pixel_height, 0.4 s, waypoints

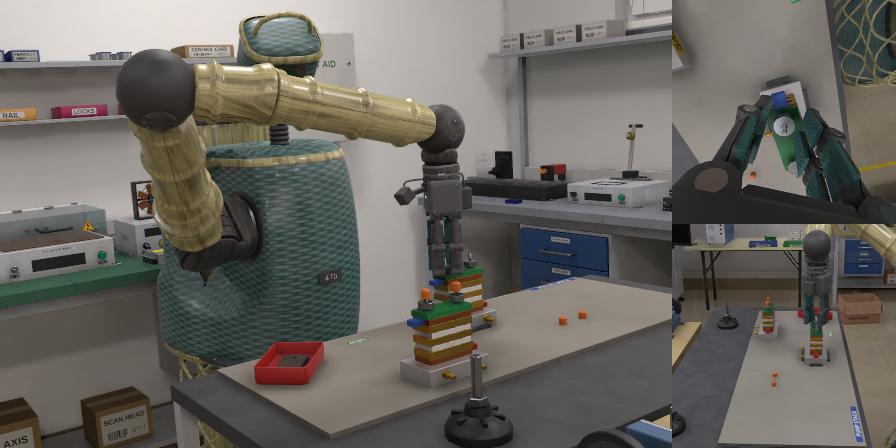R 173 279 1338, 0 100 1, -2 -1 100, 37. Camera 410, -1 15 99, 100 6 0

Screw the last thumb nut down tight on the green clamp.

R445261131500400499500
